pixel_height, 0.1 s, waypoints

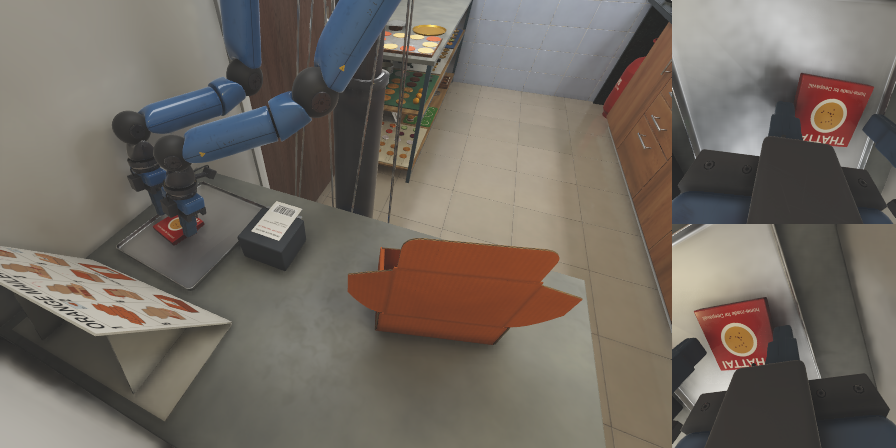R -485 576 604, -3 98 -20, -79 10 61, 0. L -385 577 527, -19 98 -8, -78 -10 61, 0. Base. Camera 610, -1 73 68, 100 2 0

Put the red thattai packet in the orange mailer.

R164212019501501500500 L191233019500500500501 B500501500
